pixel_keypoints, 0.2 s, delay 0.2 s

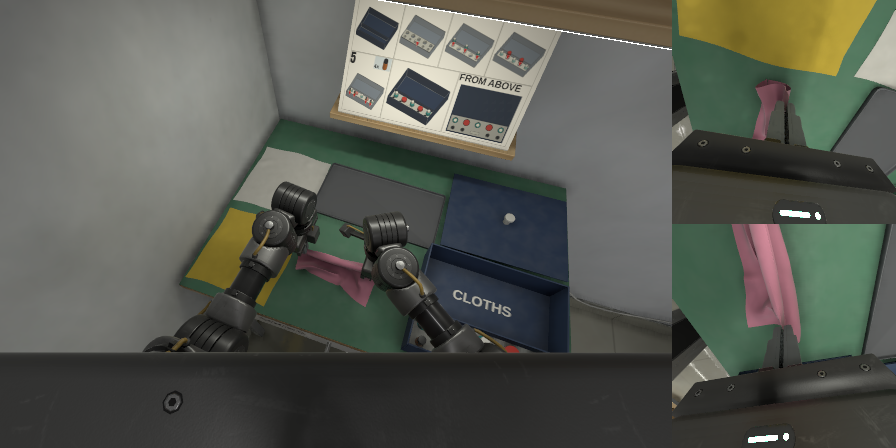R 94 120 793, 0 50 86, 34 -81 48, 2. L -85 62 828, 0 50 86, 34 -81 47, 2. Base. Head 0 60. Camera 818, 0 -50 -87

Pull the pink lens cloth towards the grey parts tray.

R546524537539559535540552530 L468486535473514533469528529 B500500500 E501500
